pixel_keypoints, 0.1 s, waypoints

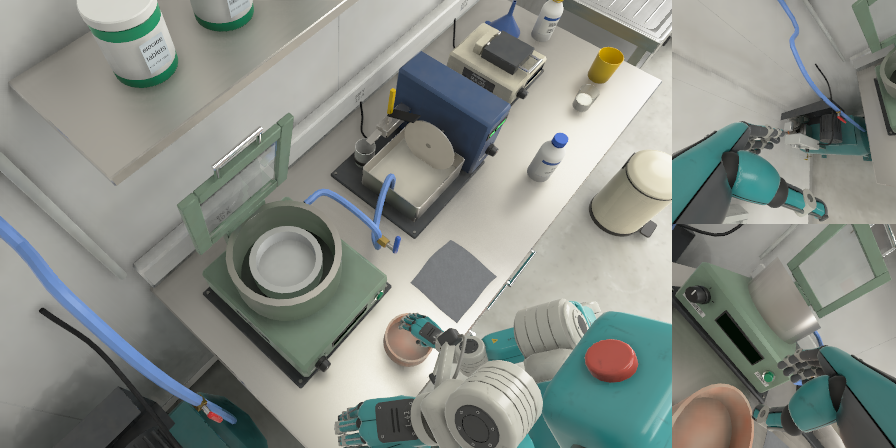R 163 241 1050, -24 25 94, -71 -70 1, 39, tips 10 6 82, 14 55 83, 3 56 83, -8 56 80, -18 58 72. L 46 208 509, 0 47 89, 100 -5 2, 63, tips 10 8 81, 14 -69 82, 3 -70 83, -8 -70 80, -19 -69 68. Camera 1209, 0 -46 -89

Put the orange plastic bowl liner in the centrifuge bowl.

R605680530592694527574669527t500500500i500500500m500500500r501500500l500500500 L552768499580785500502793500
